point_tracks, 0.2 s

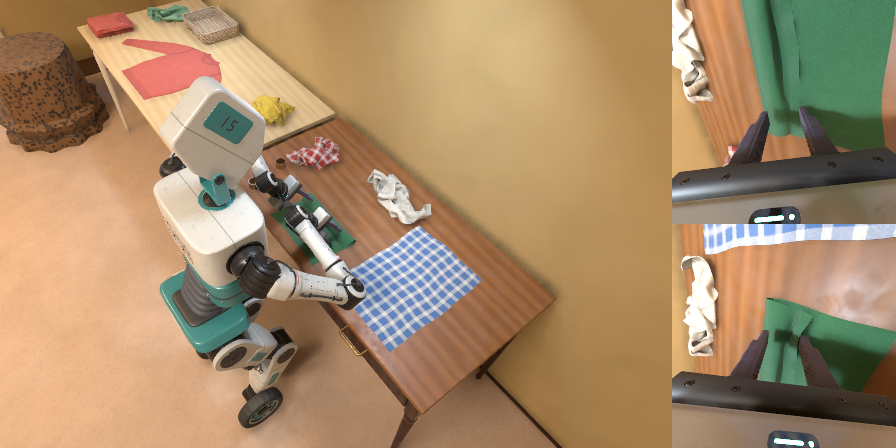R -12 41 1657, 45 25 86, -66 73 14, 50. L -124 -80 1754, 46 25 85, -67 73 14, 50. Base. Camera 2118, 3 -64 -77
0: (316.1, 226.2, 1.555)
1: (338.0, 227.0, 1.652)
2: (325.5, 240.7, 1.662)
10: (287.1, 193.5, 1.651)
11: (298.0, 209.3, 1.759)
12: (309.6, 196.3, 1.749)
base: (0.000, 0.000, 0.000)

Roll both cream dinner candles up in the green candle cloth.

0: (316.5, 225.0, 1.551)
1: (338.0, 226.6, 1.650)
2: (325.3, 240.2, 1.659)
10: (287.6, 192.5, 1.648)
11: (297.7, 208.8, 1.755)
12: (309.6, 196.0, 1.747)
